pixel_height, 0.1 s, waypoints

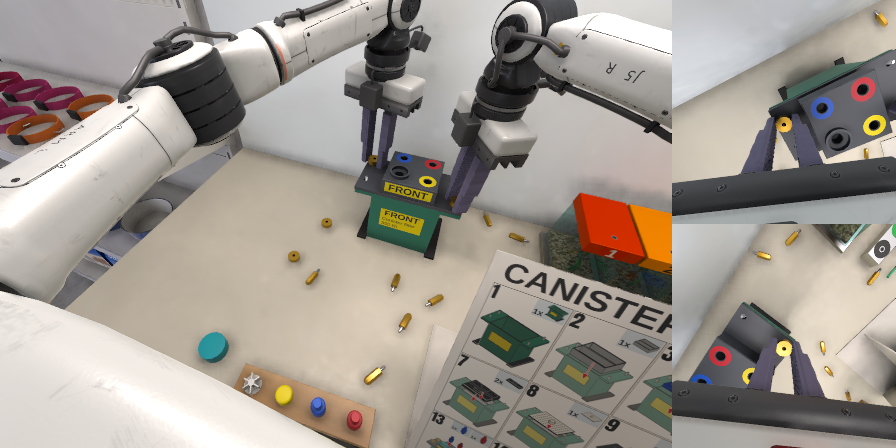R 215 353 368, 0 100 0, 13 0 -99, 22. L 79 352 491, 0 100 0, 77 0 -64, 25. Base. Head 23 49. Camera 510, 0 75 66, 100 0 0

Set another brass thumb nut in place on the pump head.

R456199157500499500512 L374157158500499500509 B500500500 E497500
